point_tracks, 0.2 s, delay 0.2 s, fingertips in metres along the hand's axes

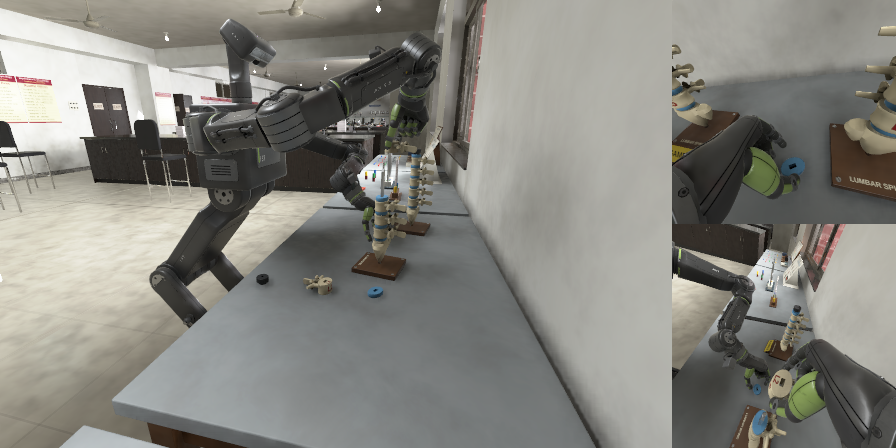R 144 -207 804, -31 82 47, 50 -28 82, 26, tips 14 18 124, 15 74 125, 7 45 63, -10 42 56, -22 42 51. L 137 41 1000, 6 98 -16, -99 4 -9, 28, tips 15 -17 124, 15 -76 125, 6 -44 74, -10 -41 66, -21 -39 60. Base. Camera 391, -1 -95 -31
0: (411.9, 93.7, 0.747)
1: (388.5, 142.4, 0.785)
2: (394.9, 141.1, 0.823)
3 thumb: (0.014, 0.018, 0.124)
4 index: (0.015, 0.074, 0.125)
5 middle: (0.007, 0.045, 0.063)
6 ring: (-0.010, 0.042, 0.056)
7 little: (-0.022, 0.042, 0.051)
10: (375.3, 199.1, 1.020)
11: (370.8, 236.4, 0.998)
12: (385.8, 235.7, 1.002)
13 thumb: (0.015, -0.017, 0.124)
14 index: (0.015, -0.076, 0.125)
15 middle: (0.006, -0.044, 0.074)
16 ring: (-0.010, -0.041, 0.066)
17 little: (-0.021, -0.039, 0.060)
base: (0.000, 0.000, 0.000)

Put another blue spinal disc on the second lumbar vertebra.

0: (419.9, 97.3, 0.751)
1: (397.5, 145.5, 0.793)
2: (400.9, 144.5, 0.819)
3 thumb: (0.014, 0.033, 0.122)
4 index: (0.016, 0.060, 0.122)
6 ring: (-0.010, 0.042, 0.057)
7 little: (-0.021, 0.042, 0.051)
10: (375.3, 198.9, 1.020)
11: (370.7, 236.2, 0.998)
12: (385.7, 235.5, 1.002)
13 thumb: (0.015, -0.016, 0.124)
